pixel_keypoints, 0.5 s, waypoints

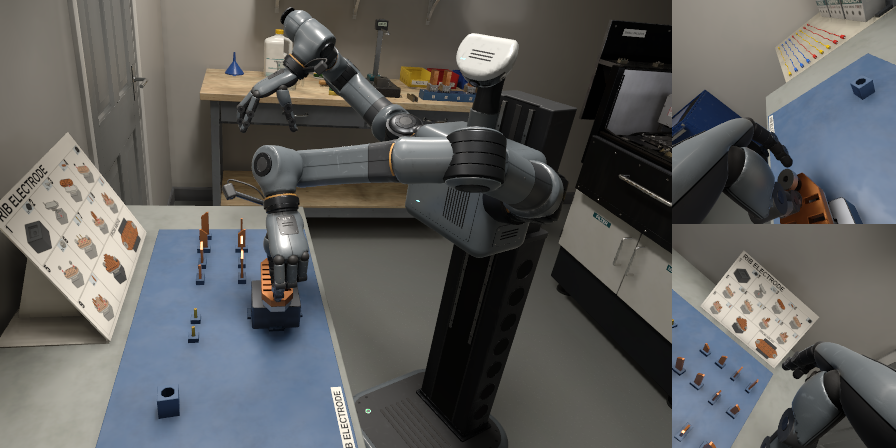R -159 -231 1183, -9 89 45, -97 2 -24, 96, tips 17 -13 122, 29 106 123, 6 107 125, -18 107 121. L -104 114 918, -9 88 46, -37 -46 81, 17, tips 17 -23 124, 26 -69 125, 6 -44 75, -13 -40 66. Base. Camera 650, 9 -89 -45

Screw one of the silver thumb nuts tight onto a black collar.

R434275500456354500407352500 L445503501440582497447596503t500496500i500502500m500500500r500500500 B500500500
